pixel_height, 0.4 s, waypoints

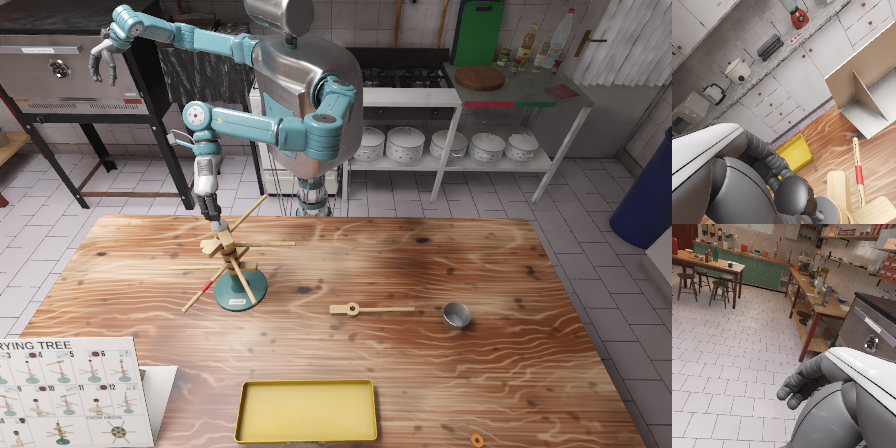R -794 537 1189, -18 90 -40, -91 0 41, 56, tips 15 11 124, 21 82 125, 4 83 125. L -304 616 630, 0 100 -1, -17 1 99, 33, tips 16 -22 124, 22 -71 126, 4 -68 125. Base. Camera 979, 0 73 69, 100 0 0

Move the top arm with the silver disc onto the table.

R103079443500500500501t500500500i500500500m500501500 L211205378501500500485t503480495i499513497m500504499 B500500500
